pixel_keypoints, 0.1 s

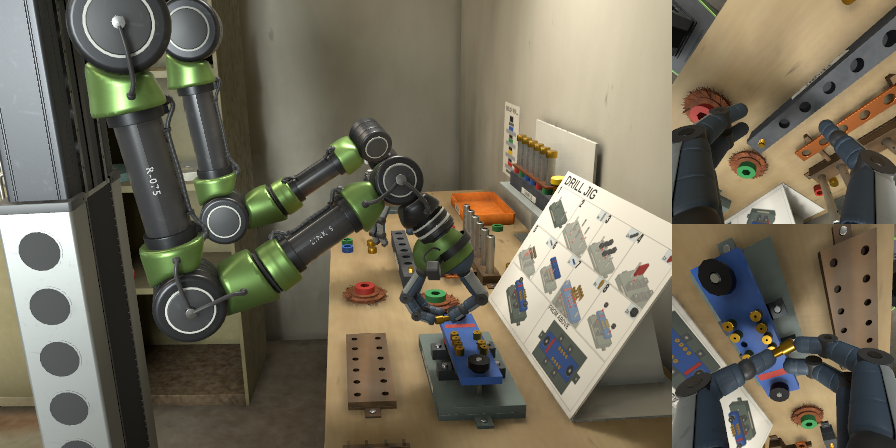R 167 153 968, 5 96 29, -97 -3 26, 11, tips 0 -16 128, 12 18 130, -12 6 129. L 135 22 1405, 5 96 28, 75 -22 63, 78, tips 0 48 146, 12 -47 147, -12 -47 147. Base. Camera 531, -4 -96 -29

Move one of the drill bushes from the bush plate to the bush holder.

R565561471575673471558670472t500502499i500498499m500500500 L557436500573504501542521498t500500500m500500500 B500500500
